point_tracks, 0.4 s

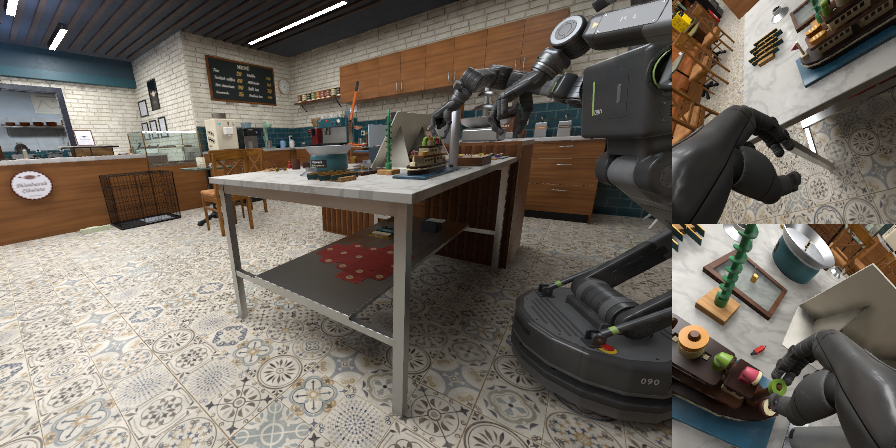R 431 -367 1192, 3 97 26, -76 -14 63, 14, tips 15 30 125, 24 59 125, 6 60 125, -10 43 56, -22 42 51. L 471 -256 781, 4 96 27, 87 10 -49, 25, tips 15 -27 125, 24 -67 125, 6 -67 125, -10 -41 66, -22 -39 59. Base. Camera 934, -4 -96 -27
0: (440.7, 103.5, 1.161)
1: (443.1, 134.3, 1.181)
2: (434.9, 134.7, 1.203)
3: (0.015, 0.030, 0.125)
4: (0.024, 0.059, 0.125)
5: (0.006, 0.060, 0.125)
6: (-0.010, 0.043, 0.056)
7: (-0.022, 0.042, 0.051)
10: (514.2, 80.1, 0.748)
11: (518.4, 128.1, 0.770)
12: (499.0, 129.1, 0.792)
13: (0.015, -0.027, 0.125)
14: (0.024, -0.067, 0.125)
15: (0.006, -0.067, 0.125)
16: (-0.010, -0.041, 0.066)
17: (-0.022, -0.039, 0.059)
base: (0.000, 0.000, 0.000)

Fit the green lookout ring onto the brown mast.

0: (440.6, 106.4, 1.165)
1: (441.3, 137.2, 1.189)
2: (436.5, 137.4, 1.202)
3: (0.016, 0.039, 0.123)
4: (0.023, 0.055, 0.124)
5: (0.006, 0.056, 0.123)
6: (-0.010, 0.042, 0.056)
7: (-0.021, 0.041, 0.052)
10: (514.2, 80.1, 0.748)
11: (518.5, 128.0, 0.770)
12: (499.0, 129.1, 0.792)
15: (0.006, -0.066, 0.125)
16: (-0.010, -0.041, 0.065)
